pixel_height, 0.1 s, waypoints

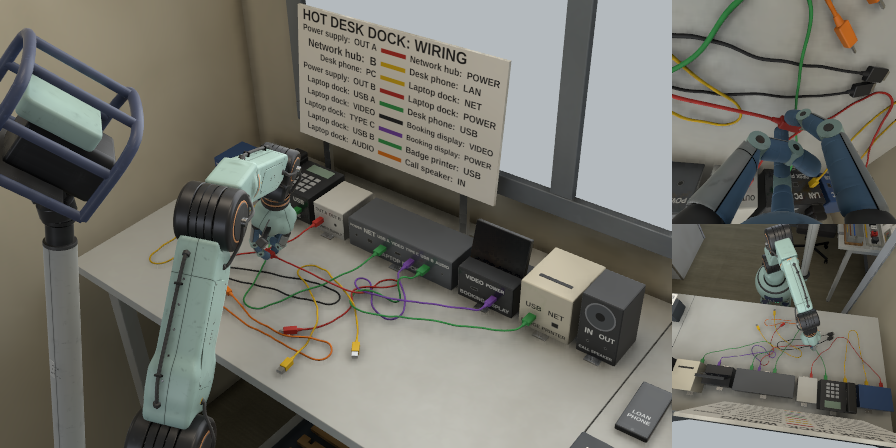R -215 1126 1491, -16 97 16, -71 -23 67, 19, tips 0 29 102, 12 3 147, -11 3 148. Base. Camera 1179, -4 58 81, 100 7 0

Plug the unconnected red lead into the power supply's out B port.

R267246055500499500497t500500501i479498489m521498489 B501499500
